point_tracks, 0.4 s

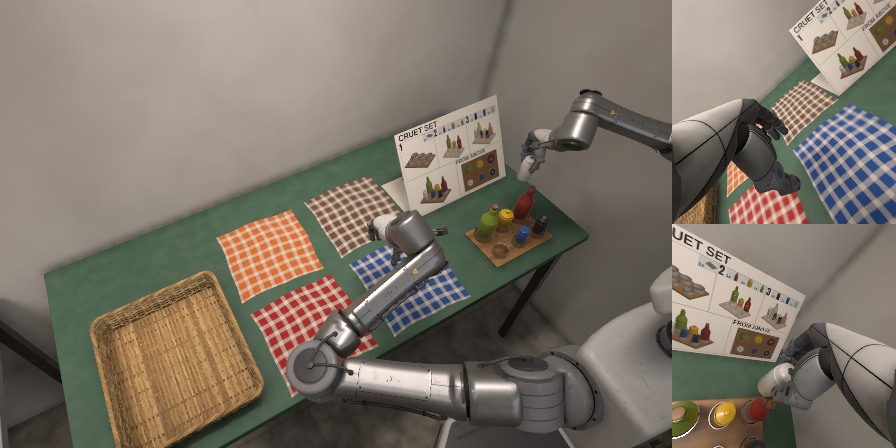R 571 -180 1303, 1 62 78, -2 -78 62, 30, tips 15 27 134, 25 73 136, 6 74 136, -11 67 132. L 139 61 1159, 2 63 78, 34 73 -60, 69, tips 12 -8 134, 25 -93 136, 6 -93 135, -11 -95 132. Base. Camera 1165, -1 -63 -78
0: (542.9, 130.1, 1.209)
1: (530.8, 168.0, 1.287)
2: (525.8, 156.1, 1.318)
3: (0.015, 0.027, 0.134)
4: (0.025, 0.073, 0.136)
5: (0.006, 0.074, 0.136)
6: (-0.011, 0.067, 0.132)
10: (391.8, 217.0, 1.066)
11: (395.1, 259.3, 1.133)
12: (381.2, 233.8, 1.186)
13: (0.012, -0.008, 0.134)
14: (0.025, -0.093, 0.136)
15: (0.006, -0.093, 0.135)
16: (-0.011, -0.095, 0.132)
base: (0.000, 0.000, 0.000)

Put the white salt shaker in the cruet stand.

0: (540.7, 147.5, 1.164)
1: (527.6, 183.9, 1.246)
2: (524.3, 175.0, 1.268)
3: (0.017, 0.049, 0.128)
4: (0.024, 0.060, 0.133)
5: (0.007, 0.064, 0.133)
10: (391.8, 217.0, 1.066)
11: (395.1, 259.4, 1.133)
12: (381.2, 233.7, 1.186)
16: (-0.011, -0.094, 0.132)
